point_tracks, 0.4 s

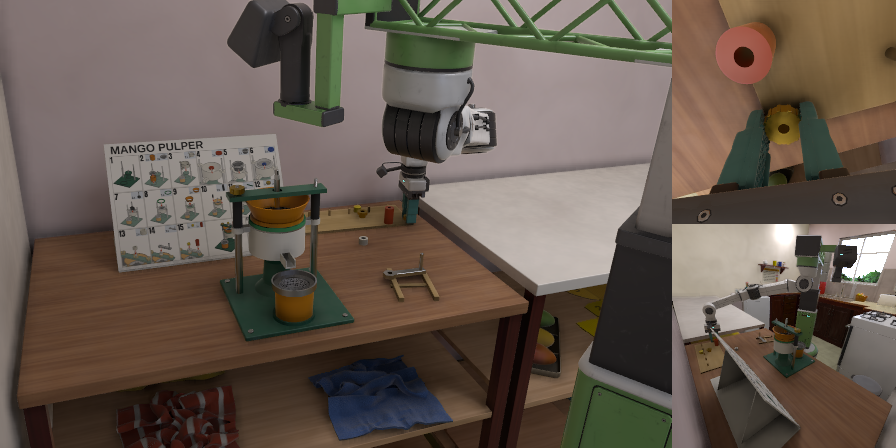R 208 -22 1792, -4 92 39, -20 -39 90, 28. Base. Camera 703, 4 -92 -40
0: (411.7, 175.2, 1.744)
1: (410.7, 218.5, 1.770)
2: (405.6, 212.1, 1.813)
base: (0.000, 0.000, 0.000)

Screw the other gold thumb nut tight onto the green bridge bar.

0: (412.0, 163.1, 1.726)
1: (409.5, 205.3, 1.764)
2: (407.1, 202.6, 1.783)
